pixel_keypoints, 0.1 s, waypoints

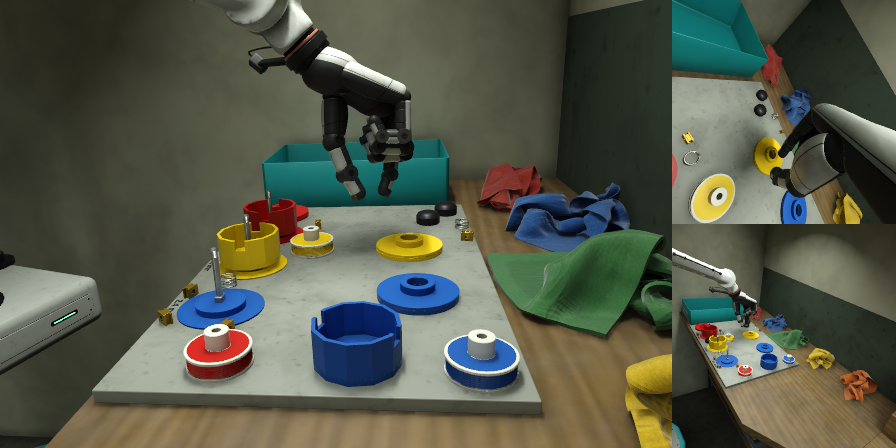R 54 -56 759, 14 99 8, 92 -15 36, 10, tips 21 42 176, 22 85 178, 9 62 105, -14 57 93, -30 56 84. Base. Camera 1095, -5 -95 -30

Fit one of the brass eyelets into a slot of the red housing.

R549328519565449516574445517t501512498i501491498m500500495r500501495l501500496 B500500500
